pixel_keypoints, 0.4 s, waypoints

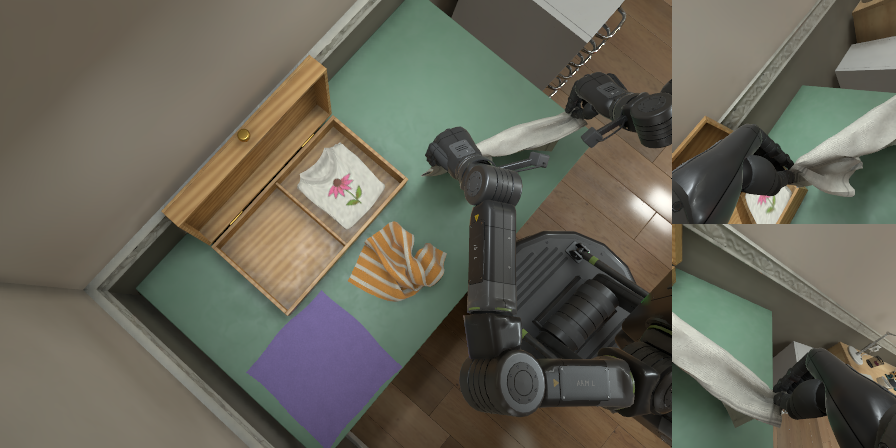R 484 -232 1170, 0 16 99, -38 -91 14, 0, tips 15 40 125, 22 51 126, 4 48 126, -12 47 121, -28 49 109. L 231 -131 1140, 0 15 99, 36 92 -14, 0, tips 14 -37 125, 21 -53 126, 2 -51 126, -12 -47 122, -28 -49 109. Base. Camera 2115, 0 -15 -99

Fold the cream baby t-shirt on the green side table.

R783277454755320459751307459t505537480i496477489m501490494r500500500l500500500 L640368459626403463623388463t506460479i497524489m502512494r500500500l500499500 B500500500
